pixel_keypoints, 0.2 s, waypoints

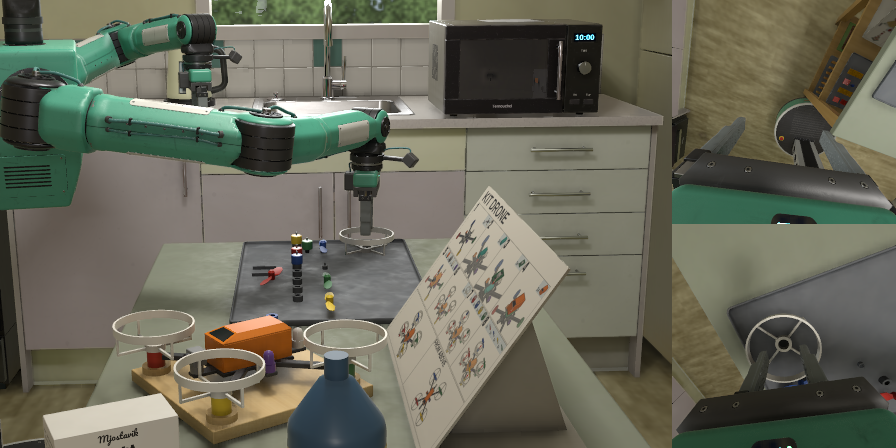R 63 5 2027, 0 97 24, -10 24 -96, 46. L -316 -241 2293, 0 97 24, 25 23 -94, 110. Base. Camera 1341, -1 -97 -24

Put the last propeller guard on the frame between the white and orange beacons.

R530432503 L362267500368350500361339500 B500500500
